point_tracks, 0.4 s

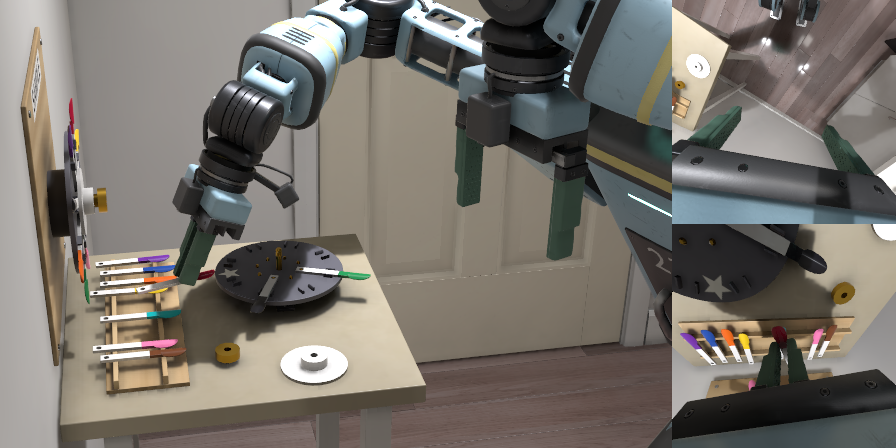R -185 59 1373, -37 89 25, 42 40 -81, 11. L 151 -7 952, 0 90 44, 53 38 -76, 110. Base. Camera 735, 0 -90 -44
0: (219.5, 182.7, 1.344)
1: (181.8, 265.0, 1.386)
2: (189.5, 275.8, 1.361)
10: (522.3, 81.6, 0.899)
11: (563.3, 244.9, 0.902)
12: (464.6, 188.4, 1.001)
base: (0.000, 0.000, 0.000)

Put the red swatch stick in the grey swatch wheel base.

0: (212.1, 145.5, 1.387)
1: (187.5, 236.5, 1.410)
2: (205.3, 241.5, 1.397)
10: (521.9, 81.6, 0.899)
11: (562.9, 244.9, 0.902)
12: (464.3, 188.5, 1.001)
